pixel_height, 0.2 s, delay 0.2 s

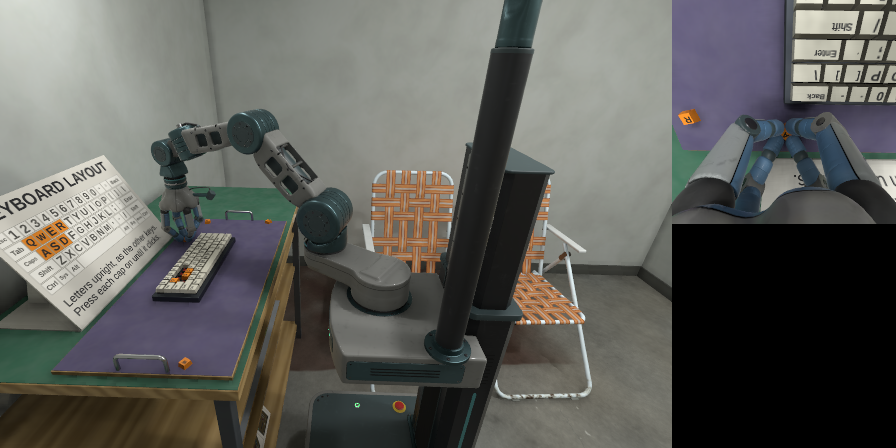R -453 500 939, 0 100 0, -71 0 -70, 11, tips 0 -13 158, 16 0 157, 0 17 158, -14 0 158. Base. Camera 529, 1 43 90, 100 -2 0

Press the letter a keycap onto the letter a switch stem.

R184232037500500500489t500503499i497500500m500496499r505500498 B500500500
